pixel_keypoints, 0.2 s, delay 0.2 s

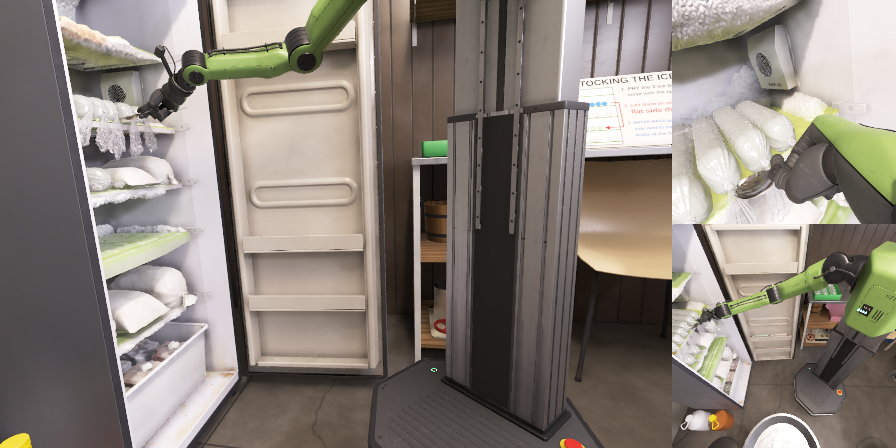R -543 -296 1000, -69 72 -9, -33 -20 92, 0, tips 34 59 108, 19 42 115, 6 38 74, -10 38 58. Base. Camera 882, -5 -98 -19

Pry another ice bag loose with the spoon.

R335295493305341499307342499t490496504i500499499m500500498 B500500500
